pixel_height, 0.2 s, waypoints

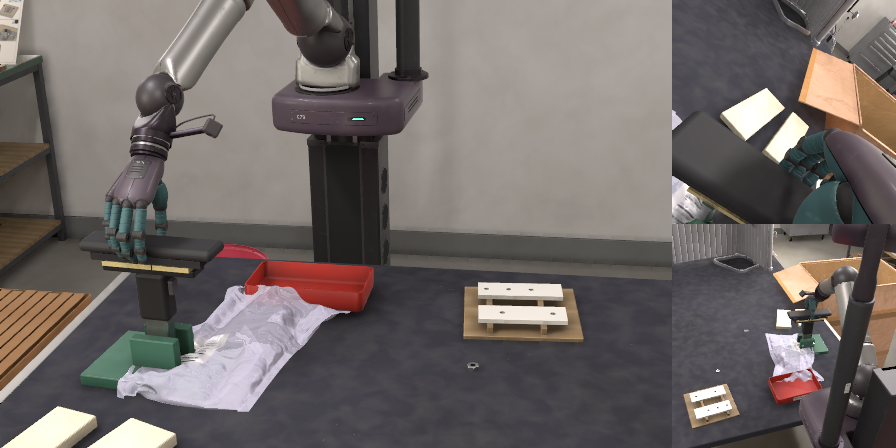R -313 569 1418, 1 100 -1, -30 0 -96, 61, tips 15 10 124, 21 86 126, 4 85 125, -12 85 122, -27 84 109. Camera 791, -1 36 93, 100 4 0

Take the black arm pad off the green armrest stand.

R149244221500500500490t500505500i500495500m500494500r500494500l500494500
